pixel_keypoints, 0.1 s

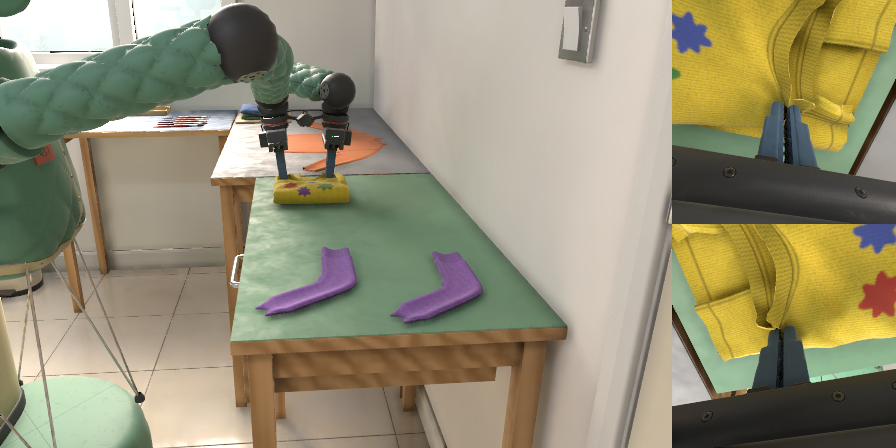R -136 -128 1482, 11 93 36, 9 35 -93, 3. L -17 -133 1492, -10 93 34, -8 -35 93, 4. Base. Camera 1220, 0 -94 -35

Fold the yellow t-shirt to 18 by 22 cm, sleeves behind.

R440352502446420499446423504 L497351502492418499493421504 B500500500
